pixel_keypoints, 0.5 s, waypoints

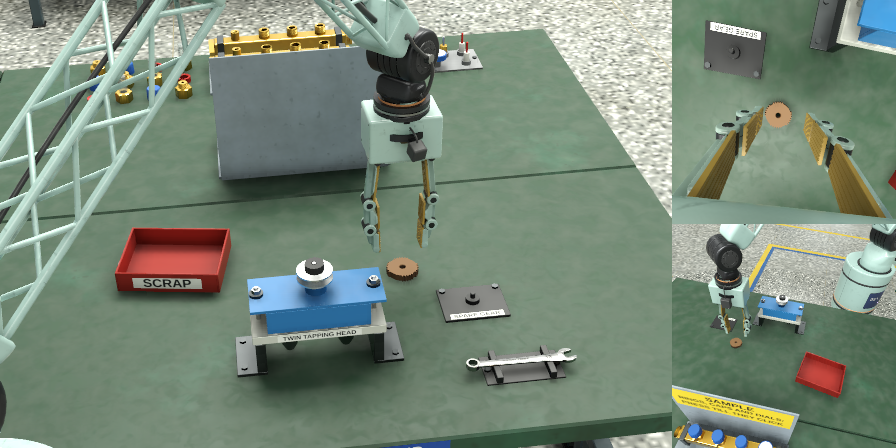R 107 16 1819, 2 83 55, -99 10 -12, 69. Base. Camera 1137, -3 -82 -57

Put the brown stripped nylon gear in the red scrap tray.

R566437513591520513540529514 B500500501
